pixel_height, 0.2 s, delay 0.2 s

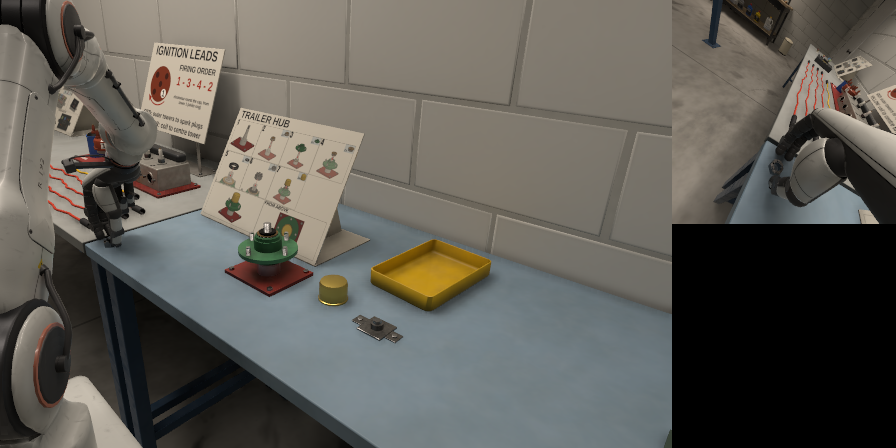R -502 466 1020, 0 100 0, -71 1 71, 38, tips 21 37 177, 33 96 178, 9 96 178, -14 57 94, -31 55 85. Camera 492, 1 39 92, 100 -2 0

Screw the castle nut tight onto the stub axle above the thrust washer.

R110236020500500500501t500500500i500499500m500500500r499500500l501500500
